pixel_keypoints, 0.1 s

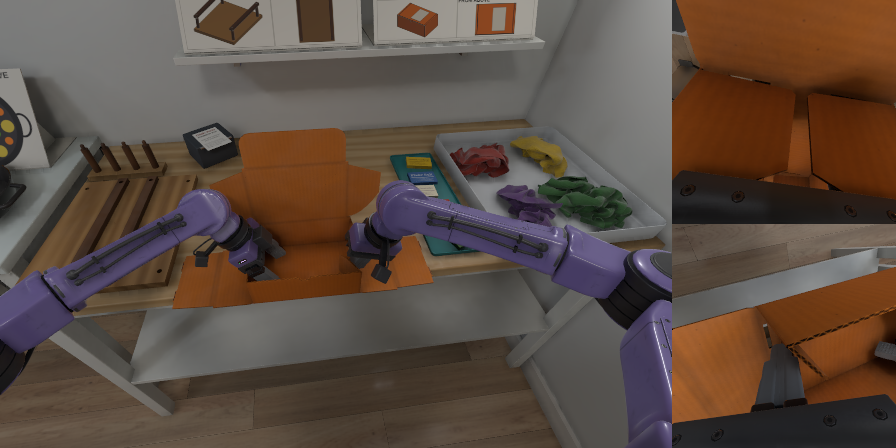R 37 89 683, -35 56 75, -93 -14 -34, 0. L -127 96 696, 49 57 66, -12 -71 69, 76. Base. Head -7 46. Camera 1404, 0 -70 -71

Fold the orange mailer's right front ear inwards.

R527529480507572483499572483 L406529521442548514442597521 B500500500 E499500
